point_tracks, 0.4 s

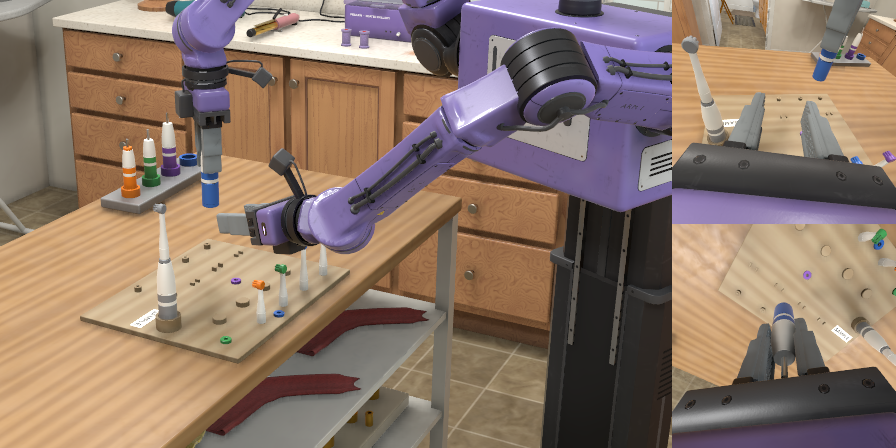R -198 -98 1698, 0 93 38, 36 35 -87, 25. L -140 -8 1572, -71 -2 71, 69 -26 68, 42. Base. Camera 742, 0 -93 -37
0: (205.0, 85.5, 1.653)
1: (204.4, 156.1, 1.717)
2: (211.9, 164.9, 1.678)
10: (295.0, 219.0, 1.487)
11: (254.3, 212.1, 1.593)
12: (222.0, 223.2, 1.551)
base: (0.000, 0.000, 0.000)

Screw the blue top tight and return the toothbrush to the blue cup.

0: (211.2, 95.1, 1.552)
1: (204.0, 172.5, 1.605)
2: (224.9, 176.4, 1.590)
10: (295.3, 219.0, 1.487)
11: (254.6, 212.0, 1.593)
12: (222.3, 223.1, 1.551)
